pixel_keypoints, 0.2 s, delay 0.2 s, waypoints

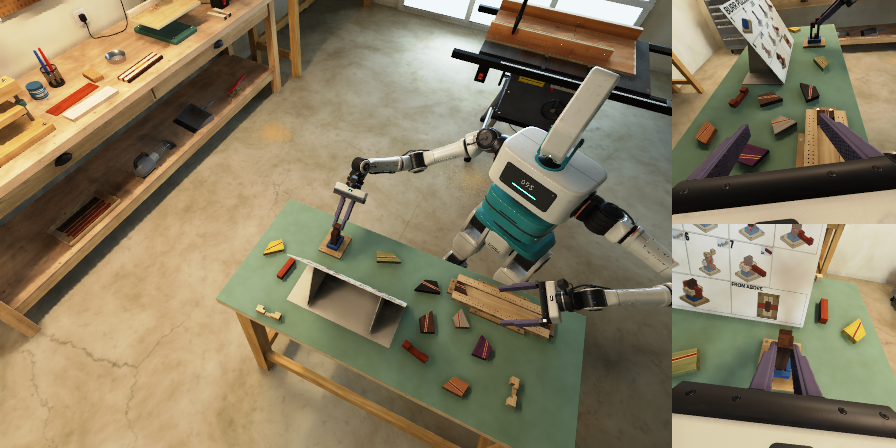R 9 8 1551, -35 93 10, -90 -37 24, 23. L 571 278 1305, -81 20 56, 22 -78 59, 118. Base. Camera 1349, 3 -60 -80

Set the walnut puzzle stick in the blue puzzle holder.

R512464510505507510498503508 L704616500664594500666648500 B500500499
